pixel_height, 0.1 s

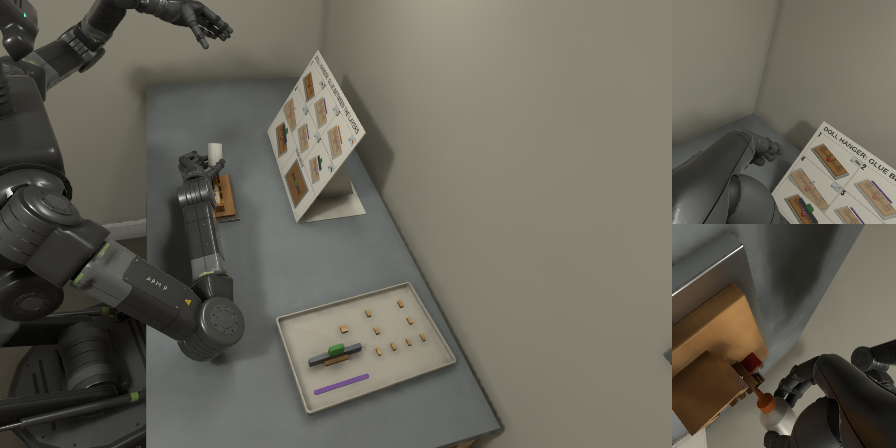R -255 738 928, 39 9 92, -88 32 35, 31, tips 15 23 124, 24 69 125, 6 69 125, -10 43 56, -22 41 51. L -257 488 1116, 74 61 -29, -31 -7 -95, 96, tips 15 12 123, 21 -106 124, 4 -106 125, -13 -107 122, -28 -104 102. Base. Camera 818, 7 71 70, 100 -9 0

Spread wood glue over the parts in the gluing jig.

R212158080500500500485t499509498i500494498m500497499r500500500l500500500 L216036330500500500500 B500500500
